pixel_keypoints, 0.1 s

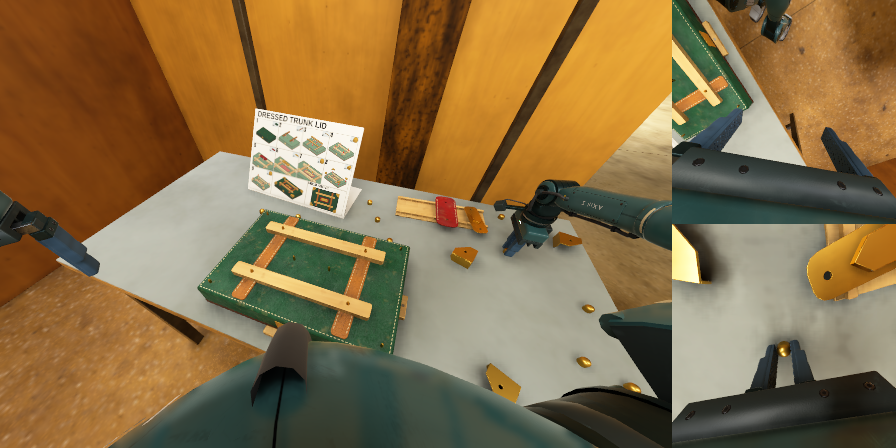R 520 75 674, 0 71 70, 34 -66 67, 18. L -375 74 270, 0 70 71, -87 35 -35, 110. Base. Head -10 45. Camera 547, 0 -71 -71

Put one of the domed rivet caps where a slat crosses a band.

R696490492672538501670530484 L097481500 B500500500 E500500
